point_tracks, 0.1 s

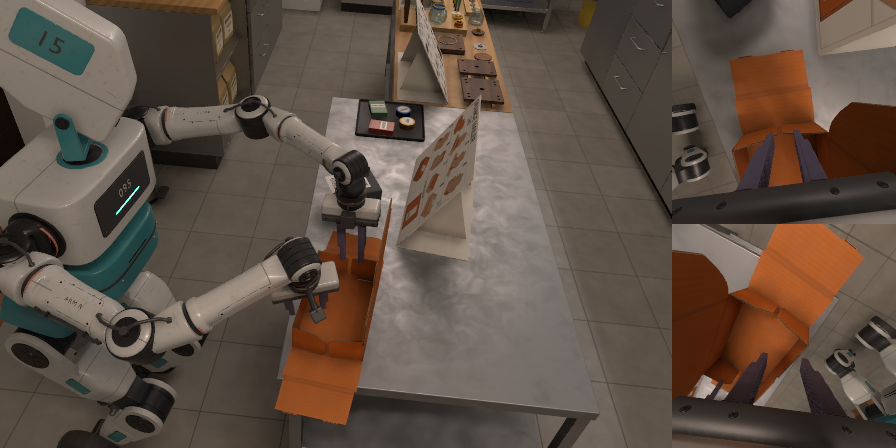R -61 172 1161, 0 44 90, -98 19 -9, 55. L 39 75 1334, 3 76 65, 97 12 -19, 33. Base. Camera 1023, 5 -74 -67
0: (303.0, 285.4, 1.053)
1: (323.5, 300.6, 1.165)
2: (288.6, 307.9, 1.158)
10: (350.4, 216.3, 1.255)
11: (361.7, 255.3, 1.329)
12: (340.6, 252.4, 1.339)
base: (0.000, 0.000, 0.000)

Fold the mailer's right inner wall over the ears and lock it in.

0: (303.4, 299.7, 1.018)
1: (323.0, 316.4, 1.129)
2: (289.4, 331.4, 1.111)
10: (350.4, 220.2, 1.263)
11: (361.3, 258.9, 1.337)
12: (339.7, 255.7, 1.347)
